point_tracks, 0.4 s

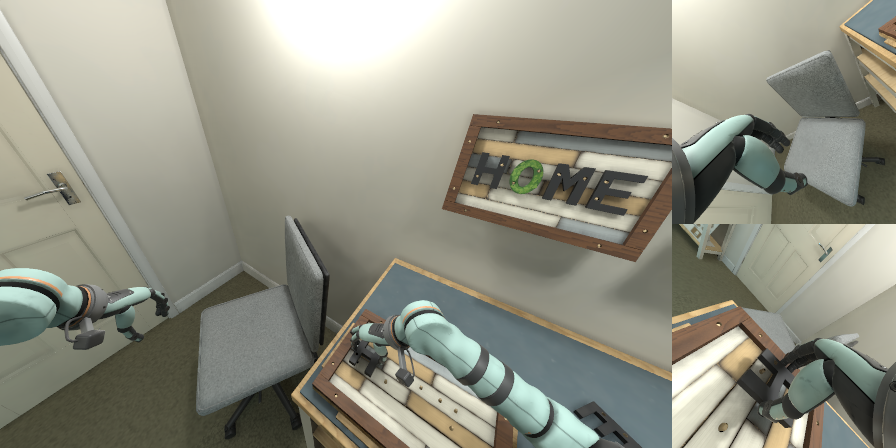R 78 310 551, 1 84 54, -81 -31 49, 53, tips 13 7 105, 18 73 105, 3 74 105. L -370 199 456, -1 84 54, -17 53 -83, 41, tips 13 -12 105, 18 -66 105, 3 -66 106. Base. Head 0 27. Camera 621, 0 -84 -54
0: (371.3, 321.6, 0.486)
1: (381.3, 360.9, 0.533)
2: (354.4, 342.9, 0.569)
3: (0.013, 0.007, 0.105)
4: (0.018, 0.073, 0.105)
5: (0.003, 0.074, 0.105)
10: (119.3, 280.1, 0.391)
11: (135.9, 337.1, 0.431)
12: (162.0, 309.5, 0.482)
13: (0.013, -0.012, 0.105)
14: (0.018, -0.066, 0.105)
15: (0.003, -0.066, 0.106)
base: (0.000, 0.000, 0.000)
head: (-0.001, 0.475)

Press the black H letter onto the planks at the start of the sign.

0: (372.3, 321.7, 0.486)
1: (379.2, 359.1, 0.537)
2: (357.8, 344.8, 0.566)
3: (0.013, 0.021, 0.104)
4: (0.018, 0.065, 0.105)
5: (0.003, 0.070, 0.105)
10: (119.6, 280.0, 0.391)
11: (136.2, 337.0, 0.431)
12: (162.4, 309.2, 0.482)
14: (0.018, -0.067, 0.105)
head: (-0.001, 0.476)
